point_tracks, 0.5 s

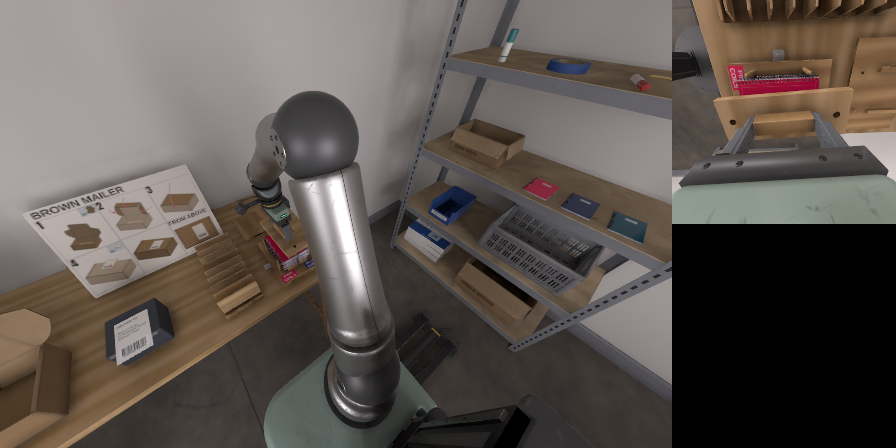R -182 16 745, 4 67 74, -64 -55 53, 79. Base. Camera 1490, 0 -69 -72
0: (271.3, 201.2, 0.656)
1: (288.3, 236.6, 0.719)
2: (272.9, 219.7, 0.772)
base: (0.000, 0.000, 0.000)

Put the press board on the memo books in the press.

0: (272.3, 202.3, 0.653)
1: (287.9, 237.2, 0.717)
2: (275.1, 221.3, 0.766)
